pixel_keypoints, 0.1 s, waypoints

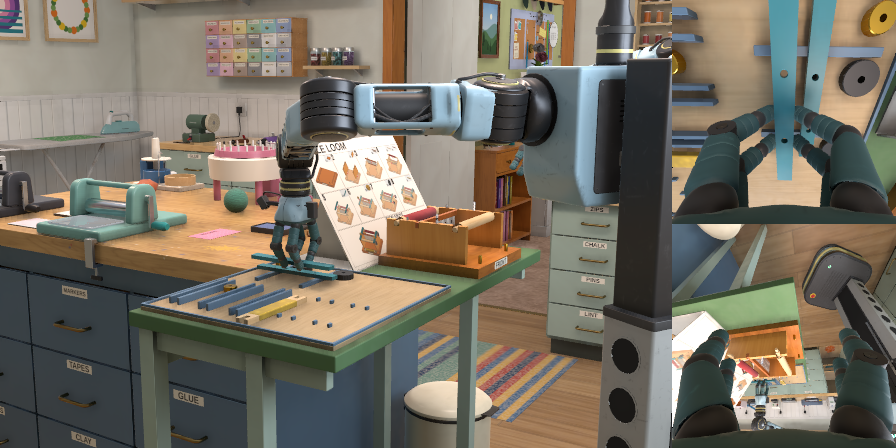R 494 -130 2020, -34 93 -17, 71 13 -69, 112, tips 19 -66 131, 19 66 131, -19 66 131, -19 -66 131. L -79 74 1678, 0 98 19, 54 -16 82, 12, tips 19 15 129, 19 -14 131, -19 -13 131, -19 15 130. Base. Camera 435, 0 -98 -18

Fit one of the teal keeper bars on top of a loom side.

R717351500t500500500i500500500r500500500 L485440507488527504482530510t500465475i500548454m500548454r500453456 B500500500
